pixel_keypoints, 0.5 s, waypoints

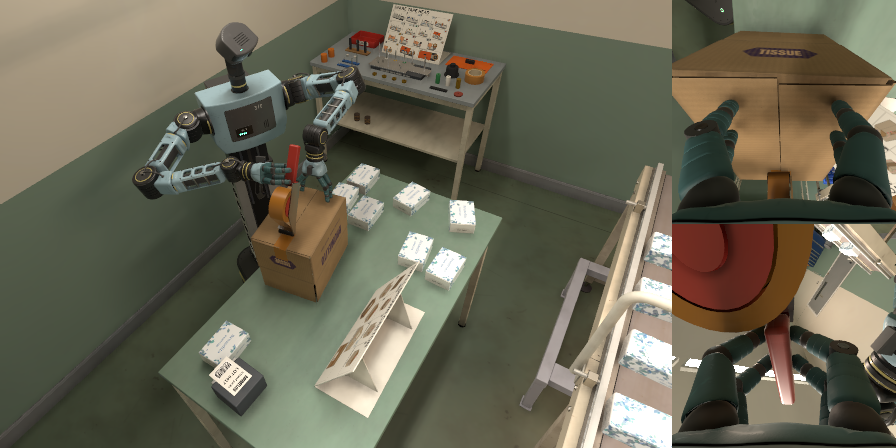R -147 -157 1399, 93 12 -35, 37 -28 89, 15, tips 18 -20 131, 19 11 129, -19 14 130, -19 -17 131. L -81 -113 1590, -5 85 53, 92 24 -31, 98, tips 19 58 133, 19 -56 134, -19 -63 131, -19 63 131. Base. Camera 1338, -6 -70 -72

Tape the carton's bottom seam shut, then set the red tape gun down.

R422422500452427505455425496t501533483i499462470m499459468r499545465 L505407505514464486481448482t499504498i500493498m500500500r500500500 B500500500
